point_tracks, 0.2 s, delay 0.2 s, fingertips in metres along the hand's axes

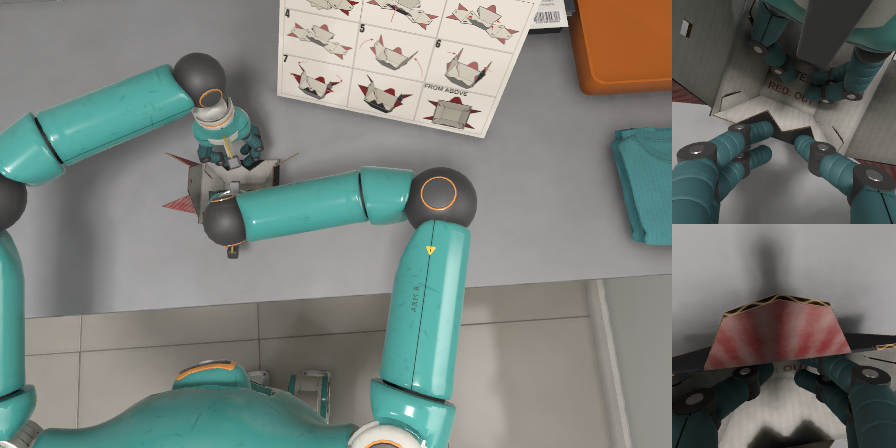R -180 -45 961, -11 -17 98, -99 -1 -11, 17, tips 0 -18 145, 12 17 147, -12 16 146. L -179 -119 913, 2 32 95, -95 31 -8, 18, tips 0 18 145, 12 -17 147, -12 -18 146. Base. Camera 1772, 0 -21 -98
0: (234.1, 208.5, 0.844)
1: (249.8, 199.4, 0.963)
2: (229.8, 199.1, 0.959)
3 thumb: (0.000, -0.018, 0.145)
4 index: (0.012, 0.017, 0.147)
5 middle: (-0.012, 0.016, 0.146)
10: (218.9, 122.3, 0.800)
11: (224.6, 159.5, 0.912)
12: (245.0, 153.2, 0.915)
13 thumb: (0.000, 0.018, 0.145)
14 index: (0.012, -0.017, 0.147)
15 middle: (-0.012, -0.018, 0.146)
base: (0.000, 0.000, 0.000)

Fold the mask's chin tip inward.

0: (235.9, 209.7, 0.855)
1: (253.2, 201.2, 0.975)
2: (232.2, 200.9, 0.971)
3 thumb: (0.000, -0.018, 0.146)
4 index: (0.012, 0.021, 0.150)
10: (216.3, 103.3, 0.790)
11: (222.3, 145.5, 0.900)
12: (244.0, 138.9, 0.904)
13 thumb: (0.000, 0.019, 0.145)
